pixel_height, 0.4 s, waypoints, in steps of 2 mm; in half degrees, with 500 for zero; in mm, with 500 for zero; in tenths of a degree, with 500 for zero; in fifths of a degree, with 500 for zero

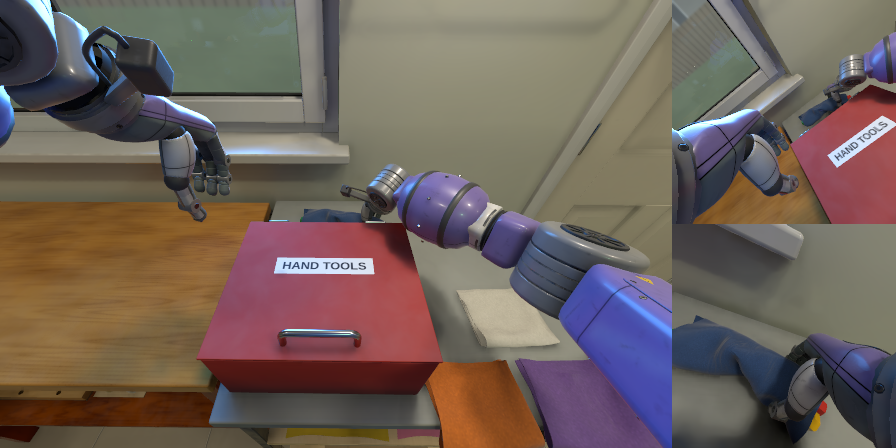R 78 474 515, -18 98 -3, 23 7 97, 50, tips 15 16 124, 21 82 125, 4 81 125, -12 77 122. L -162 192 264, 0 100 -4, -8 -4 -100, 40, tips 15 -20 124, 21 -75 125, 4 -75 125, -13 -75 122. Base. Head 0 42. Camera 1345, 0 67 74, 100 0 0

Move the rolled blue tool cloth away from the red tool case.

R367227435500500500485t500508499i500495500m500496499r500499500 L208197576500500500501t500499500i500501500m500501500 B500500500
